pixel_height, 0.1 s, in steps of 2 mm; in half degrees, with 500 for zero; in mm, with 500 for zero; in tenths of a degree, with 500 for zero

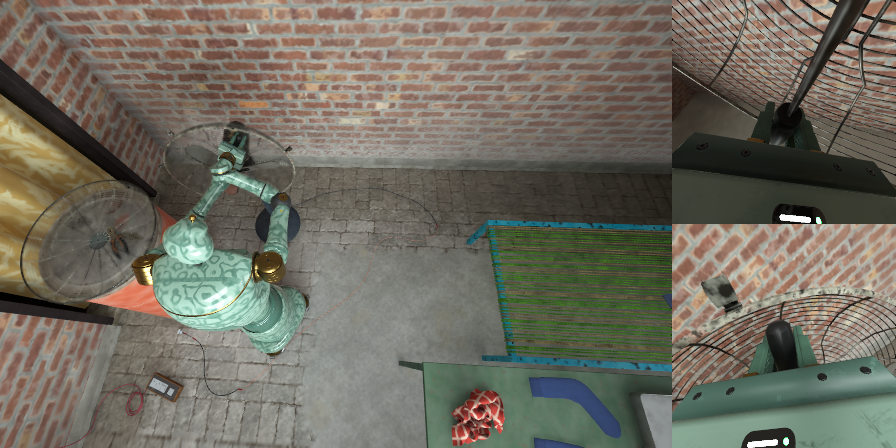R -490 1074 926, 27 6 96, 86 43 -27, 26. L -507 1109 924, 48 -47 74, -85 -44 27, 27. Base. Camera 2359, -4 91 40, 100 4 0

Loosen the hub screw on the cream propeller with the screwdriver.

R239136642506486497474 L238141625507487499473 B500500500
